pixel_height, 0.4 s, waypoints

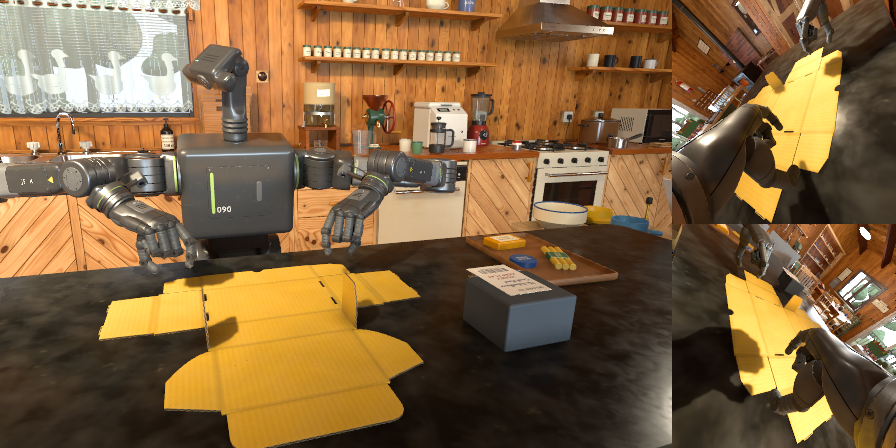R -301 304 795, 25 97 -8, 92 -26 -29, 41, tips 15 8 118, 15 86 119, 6 43 75, -10 40 66, -21 39 59. L 10 304 892, -16 97 -21, 59 26 77, 41, tips 15 -8 118, 15 -86 119, 6 -43 75, -10 -40 66, -21 -39 59. Base. Camera 353, 0 27 96, 100 -1 0

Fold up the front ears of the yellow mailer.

R176279021500499500501m500500500r500500500l500500500 L338263021t499501499m500500500r500500500l500500500 B500500500
